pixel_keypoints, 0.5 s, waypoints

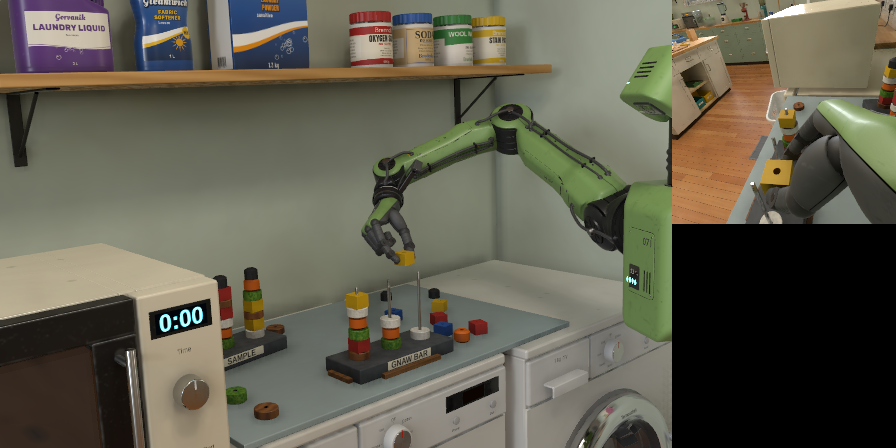R 129 62 1455, 45 81 -38, -78 14 -61, 14, tips 15 26 124, 15 65 126, 6 45 63, -10 42 56. Base. Camera 508, -5 -98 -17

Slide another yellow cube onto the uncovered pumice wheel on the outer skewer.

R546479479580550479574554484t501517495i503483495m500500500r500499501 B500500500
